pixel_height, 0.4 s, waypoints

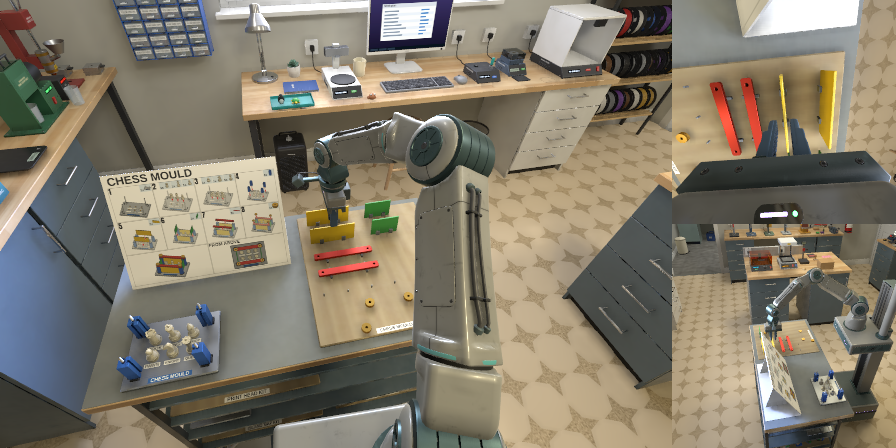R -9 649 666, 0 100 0, -20 0 98, 18. Base. Camera 747, 0 71 71, 100 0 0

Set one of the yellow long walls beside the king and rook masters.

R331226068500499500500 B500500500
